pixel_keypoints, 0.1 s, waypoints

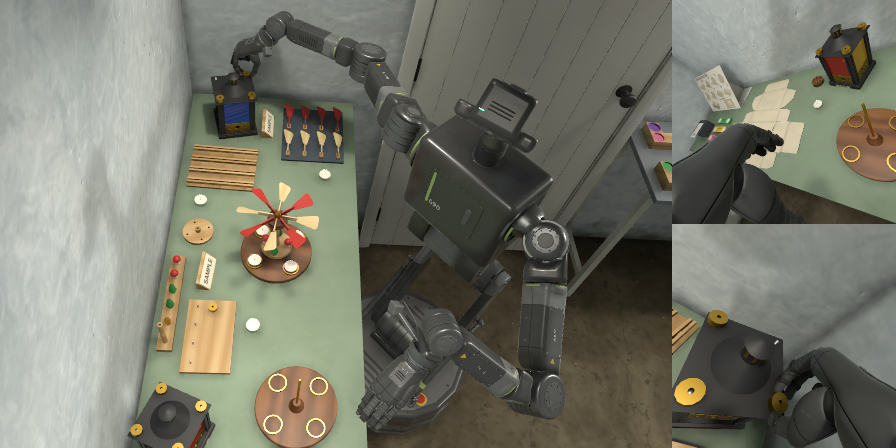R -293 -497 1963, -10 57 81, -99 -17 0, 21, tips 15 28 124, 24 64 126, 6 64 125, -10 40 66, -21 39 59. L 97 363 1272, -10 57 81, 74 -51 45, 96, tips 15 12 123, 21 -106 124, 4 -106 125, -13 -107 122, -28 -104 102. Base. Camera 1521, 10 -57 -81

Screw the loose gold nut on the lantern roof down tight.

R409228500415274500405272499t500501500i500498500m500498500r500500500l500500500 L554722500563728500525779500 B500500500
